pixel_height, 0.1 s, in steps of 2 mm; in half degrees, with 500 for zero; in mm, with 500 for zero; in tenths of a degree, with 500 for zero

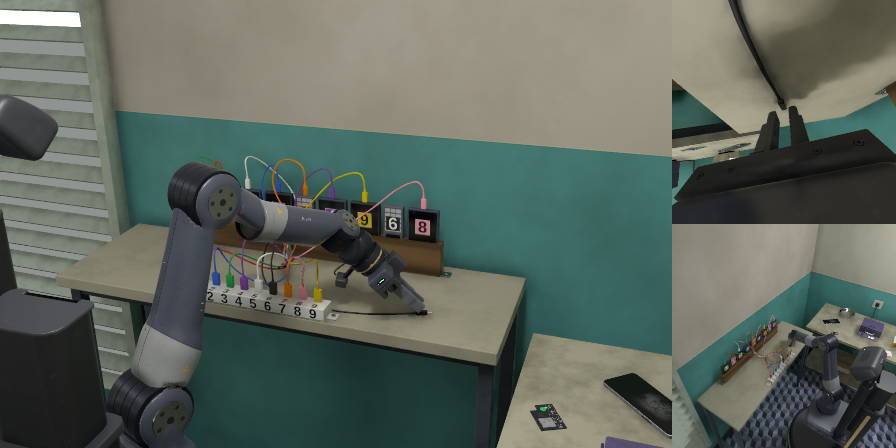R 146 759 1414, 70 71 -2, 1 1 100, 17. Base. Camera 1639, -1 38 92, 100 2 0

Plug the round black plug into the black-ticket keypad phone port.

R417306434500500500500 B500500500
